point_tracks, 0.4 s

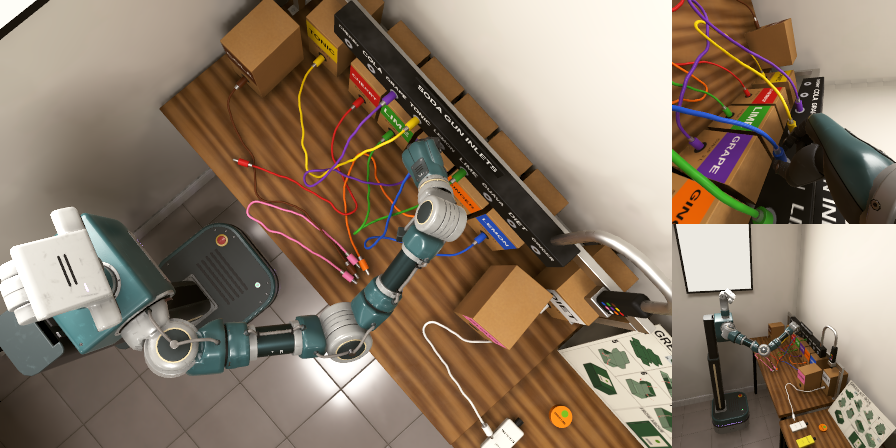R 204 -152 1077, 48 -37 80, -66 -75 5, 3, tips 15 34 124, 16 60 125, 6 45 63, -10 42 56, -22 41 51. Base. Camera 1338, 1 -9 -100
0: (410.0, 168.1, 0.982)
1: (433.9, 156.2, 1.077)
2: (426.6, 148.2, 1.078)
3: (0.015, 0.034, 0.124)
4: (0.016, 0.060, 0.125)
5: (0.006, 0.045, 0.063)
6: (-0.010, 0.042, 0.056)
7: (-0.022, 0.041, 0.051)
base: (0.000, 0.000, 0.000)

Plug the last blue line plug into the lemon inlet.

0: (413.6, 165.1, 0.982)
1: (436.7, 152.9, 1.077)
2: (430.5, 146.0, 1.078)
3: (0.019, 0.068, 0.107)
4: (0.023, 0.027, 0.108)
6: (-0.011, 0.043, 0.056)
